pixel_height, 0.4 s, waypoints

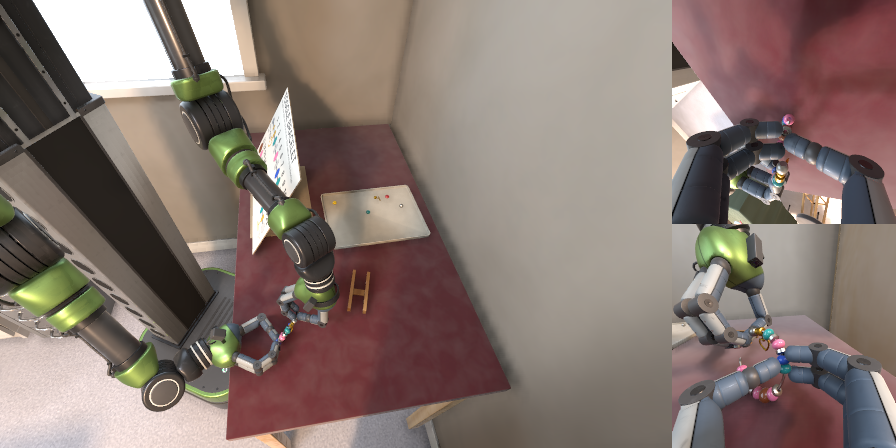R -103 681 232, 100 2 6, 7 -4 -100, 5, tips 0 -12 129, 12 9 130, -12 11 130. L -75 680 290, -43 90 -6, 83 37 -41, 0, tips 0 9 129, 12 -10 131, -12 -5 130. Base. Camera 732, 2 77 64, 100 -2 0

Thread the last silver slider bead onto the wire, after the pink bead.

R280341050500500500495t500503499i500496498m500495497 Lt500498499i500505497m500500501 B500500499
